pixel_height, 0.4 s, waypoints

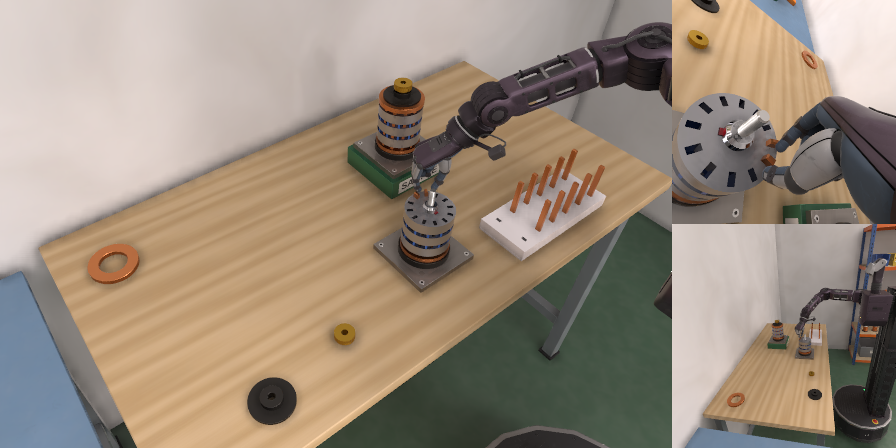R 177 735 815, -3 100 3, -99 -2 -17, 9, tips 13 24 105, 14 55 106, 5 37 58, -9 35 51, -18 34 47. Base. Camera 891, 0 72 69, 100 0 0

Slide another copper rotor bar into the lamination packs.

R427179171500500500499t500500500i500500500m500500502r500499504l501499503 B499500500
